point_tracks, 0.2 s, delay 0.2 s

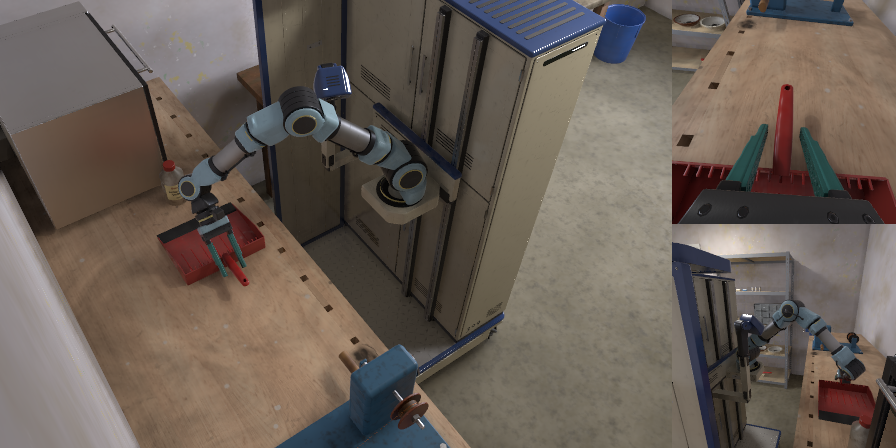R -279 119 1784, 41 91 11, -83 42 -37, 46. Camera 1458, 0 -66 -75
0: (213.5, 226.8, 1.771)
1: (243.0, 261.6, 1.796)
2: (221.5, 272.3, 1.771)

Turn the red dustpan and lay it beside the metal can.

0: (212.5, 223.0, 1.764)
1: (247.6, 255.3, 1.796)
2: (214.9, 271.4, 1.759)
